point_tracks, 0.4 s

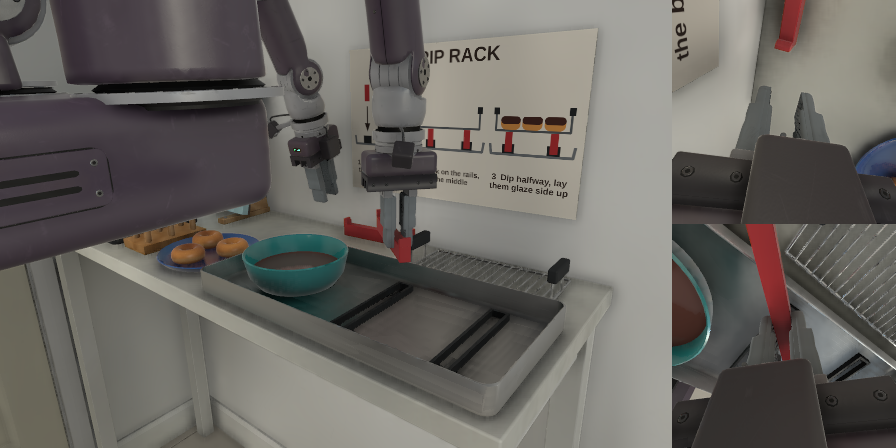R 88 18 675, 3 96 29, 99 -6 11, 15. L -21 -63 929, 19 86 47, -59 48 -65, 25. Base. Camera 298, -4 -96 -29
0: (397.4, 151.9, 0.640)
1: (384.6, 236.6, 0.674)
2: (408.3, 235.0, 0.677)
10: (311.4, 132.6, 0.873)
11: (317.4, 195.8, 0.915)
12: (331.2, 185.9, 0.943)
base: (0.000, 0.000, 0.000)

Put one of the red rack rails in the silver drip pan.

0: (418.0, 157.9, 0.574)
1: (408.2, 250.8, 0.609)
2: (424.0, 251.4, 0.606)
10: (311.4, 132.6, 0.872)
11: (317.4, 195.8, 0.914)
12: (331.2, 185.8, 0.943)
